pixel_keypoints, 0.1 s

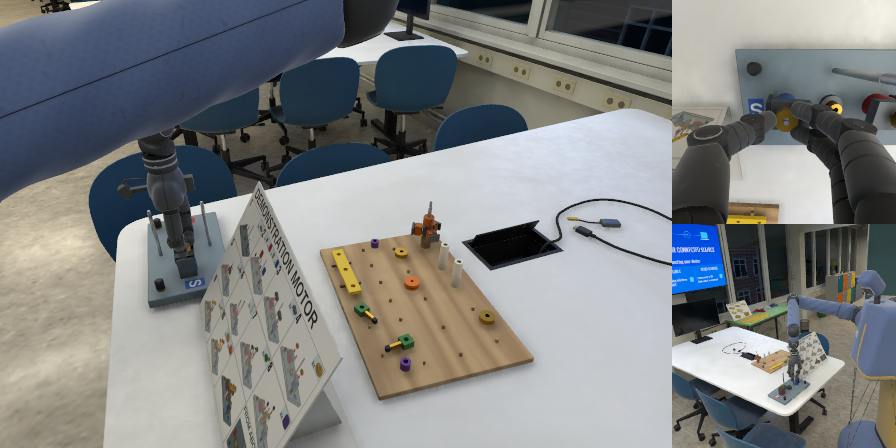R -323 41 935, 1 83 56, -28 -54 80, 16, tips 0 -20 176, 15 17 177, -15 19 178. Base. Camera 650, -1 -83 -56

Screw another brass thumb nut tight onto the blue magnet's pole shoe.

R334454501347536499347518504t500498500i500502500m500502500 B500500500
